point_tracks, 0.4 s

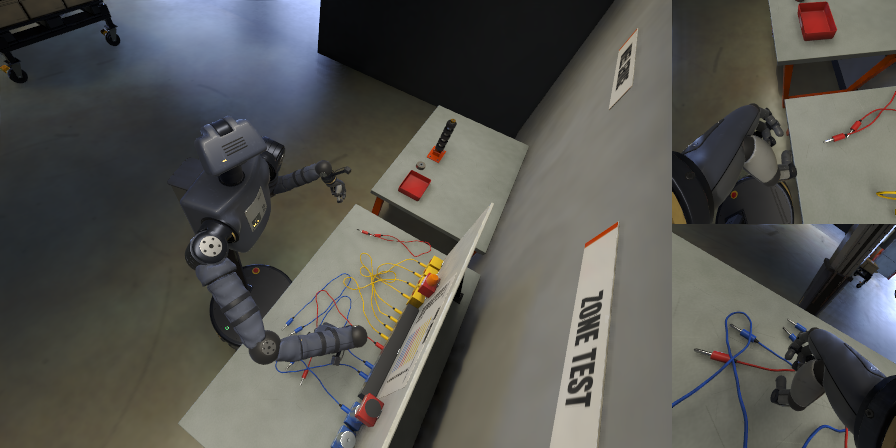R -67 471 1203, -21 69 69, -84 -49 23, 16, tips 17 25 107, 17 68 107, 6 43 74, -10 40 66, -22 39 59. L 32 -110 1512, 21 90 37, -29 42 -86, 14, tips 17 -27 107, 17 -67 108, 6 -44 74, -10 -40 66, -21 -39 59. Base. Camera 1311, 11 -56 -82
0: (323.6, 331.1, 1.120)
1: (321.6, 347.9, 1.199)
2: (313.8, 342.5, 1.207)
3: (0.017, 0.025, 0.107)
4: (0.017, 0.068, 0.107)
5: (0.006, 0.043, 0.074)
6: (-0.010, 0.040, 0.066)
7: (-0.022, 0.039, 0.059)
10: (336.5, 176.6, 1.467)
11: (340.7, 201.6, 1.497)
12: (342.7, 199.1, 1.526)
13: (0.017, -0.027, 0.107)
14: (0.017, -0.067, 0.108)
15: (0.006, -0.044, 0.074)
16: (-0.010, -0.040, 0.066)
17: (-0.021, -0.039, 0.059)
base: (0.000, 0.000, 0.000)

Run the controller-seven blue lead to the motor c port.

0: (322.6, 331.4, 1.130)
1: (321.0, 347.8, 1.209)
2: (313.1, 343.0, 1.216)
3: (0.017, 0.024, 0.107)
5: (0.006, 0.044, 0.073)
7: (-0.021, 0.039, 0.059)
10: (336.5, 176.5, 1.467)
11: (340.8, 201.5, 1.497)
12: (342.7, 199.0, 1.526)
13: (0.017, -0.026, 0.106)
